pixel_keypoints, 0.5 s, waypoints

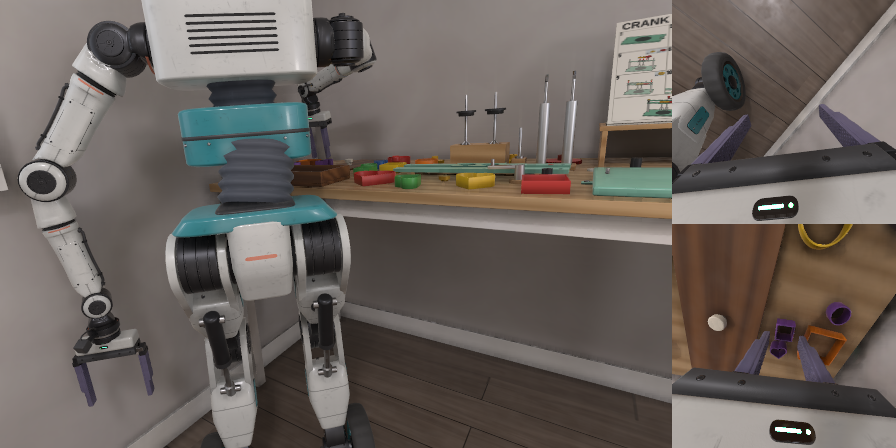R -60 -280 1505, 18 88 44, -87 -7 49, 53. L -550 436 954, 7 96 26, -98 12 -17, 128. Base. Camera 988, -7 -96 -26

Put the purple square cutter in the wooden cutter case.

R478359503492403503477404503 L275691499 B500500500
